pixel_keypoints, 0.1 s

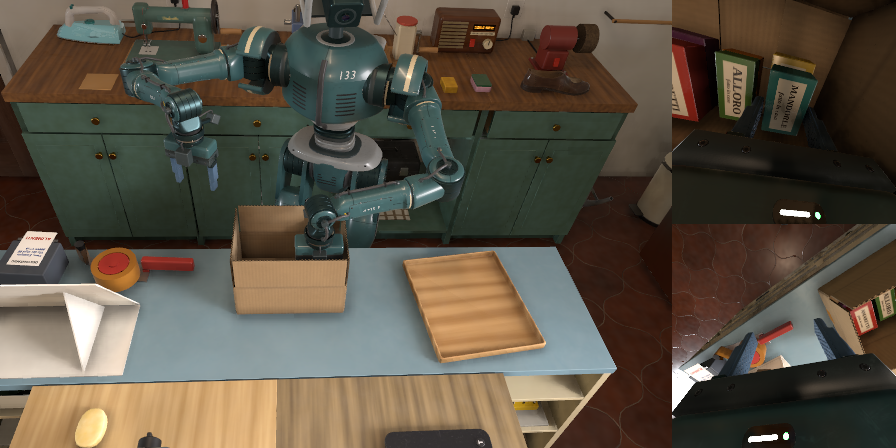R -338 -106 1256, -6 72 69, 96 24 -16, 80. L -45 125 1278, -6 72 69, 100 -1 9, 55. Base. Camera 1056, 6 -72 -69

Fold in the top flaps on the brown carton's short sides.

R354373501342428500380441501 L482521497
